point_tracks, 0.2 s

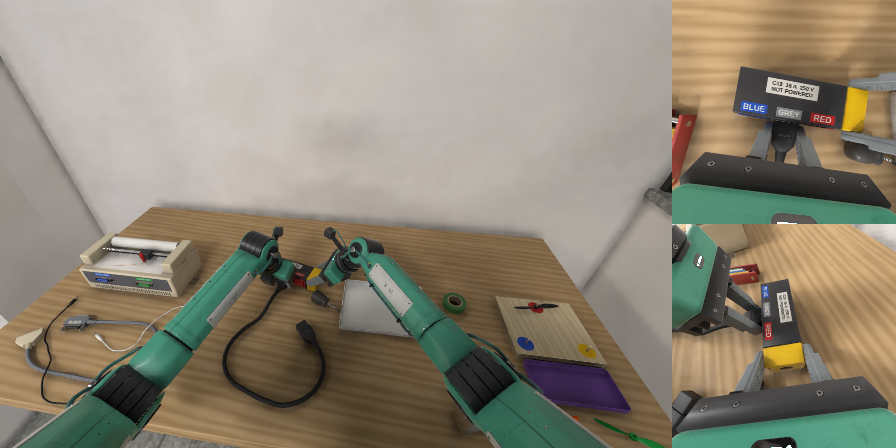R -61 155 876, -67 40 63, 39 -54 75, 55. L -157 174 877, 14 56 82, 92 22 -31, 33. Camera 1476, 0 -81 -58
0: (341.9, 261.9, 0.800)
1: (309.1, 283.0, 0.848)
2: (320.0, 266.4, 0.904)
10: (270.1, 263.1, 0.779)
11: (290.7, 283.3, 0.869)
12: (275.6, 278.3, 0.886)

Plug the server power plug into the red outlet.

0: (341.9, 265.7, 0.809)
1: (311.1, 284.9, 0.864)
2: (321.3, 270.9, 0.912)
10: (269.8, 264.3, 0.778)
11: (288.5, 284.3, 0.869)
12: (276.0, 280.4, 0.882)
